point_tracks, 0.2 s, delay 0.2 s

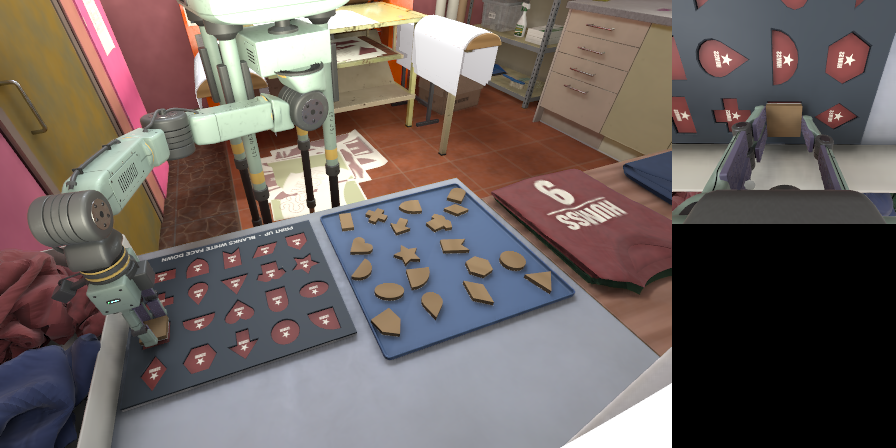R -331 179 611, 5 76 65, 31 60 -73, 44. Base. Camera 558, -5 -76 -65
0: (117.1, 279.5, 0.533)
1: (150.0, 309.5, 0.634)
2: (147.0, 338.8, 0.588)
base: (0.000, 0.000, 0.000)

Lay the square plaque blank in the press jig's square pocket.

0: (120.4, 285.6, 0.541)
1: (152.3, 315.5, 0.640)
2: (149.8, 342.1, 0.597)
